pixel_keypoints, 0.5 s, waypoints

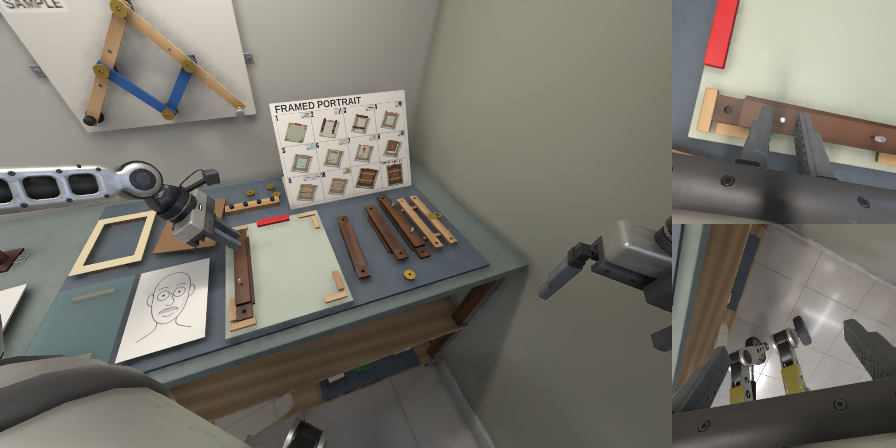R 346 115 316, 0 72 69, 83 39 -40, 110. L -232 35 553, 49 51 71, 30 66 -69, 22. Base. Head 21 44. Camera 478, 0 -72 -70

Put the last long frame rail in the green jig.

R855543501 L457447508483511512479493511 B500500500
